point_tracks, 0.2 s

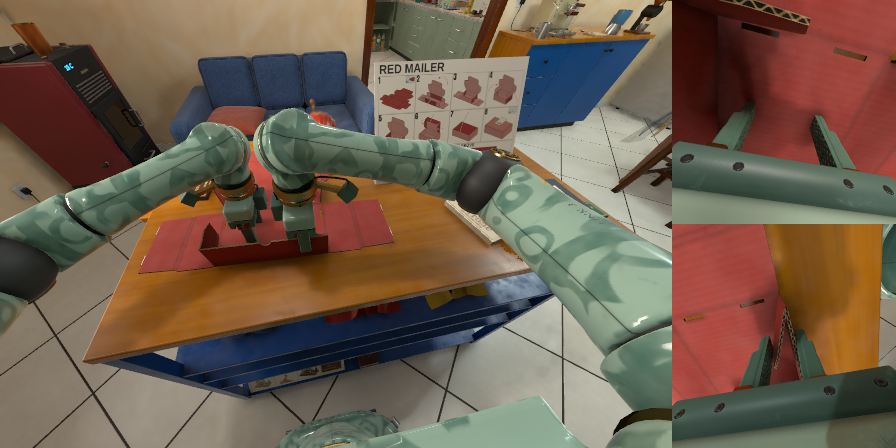R -63 31 460, 0 66 75, 14 74 -65, 28. L -186 16 525, 1 66 75, -15 -74 65, 66. Base. Head -11 49. Camera 419, 0 -66 -75
0: (296.4, 193.6, 0.370)
1: (303.5, 229.2, 0.476)
2: (304.6, 247.7, 0.444)
10: (238.2, 190.0, 0.435)
11: (256.6, 216.3, 0.553)
12: (253.5, 244.6, 0.497)
base: (0.000, 0.000, 0.000)
head: (-0.191, 0.850)

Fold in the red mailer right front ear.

0: (290.7, 195.7, 0.368)
1: (299.3, 236.1, 0.465)
2: (299.7, 243.9, 0.452)
10: (240.5, 195.8, 0.447)
11: (258.3, 220.7, 0.565)
12: (255.3, 248.8, 0.508)
